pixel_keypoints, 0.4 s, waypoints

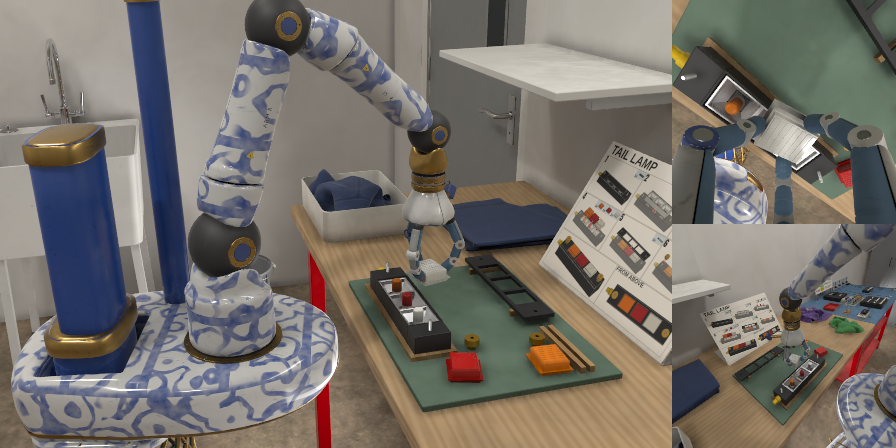R 167 75 1345, 3 93 37, 46 31 -83, 46, tips 0 -29 146, 27 15 146, -28 15 146. Base. Camera 676, -3 -93 -36

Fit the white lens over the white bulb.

R584500454577585453587604458t500508497i486494496m514494496 B500500500
